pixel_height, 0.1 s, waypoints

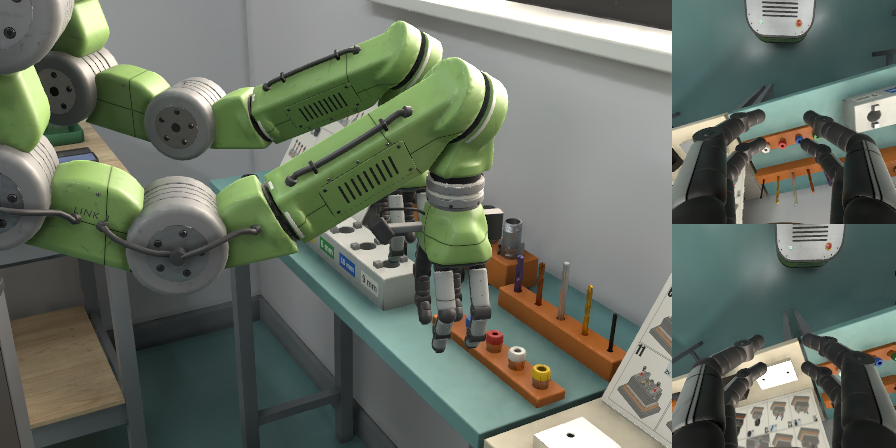R 121 456 781, 0 100 1, -15 -1 99, 41, tips 18 -29 147, 18 28 147, -18 28 147, -18 -29 147. L 86 454 998, 1 100 1, -15 -1 99, 42, tips 18 29 147, 18 -29 147, -18 -29 147, -18 28 147. Base. Camera 655, 0 39 92, 100 1 0

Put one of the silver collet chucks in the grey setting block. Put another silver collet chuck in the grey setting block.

R449320199499500500501t500500500i500501500m500501500r500499500 L403241198499499501499t500500500i500500500m500500500r500500500 B538581563
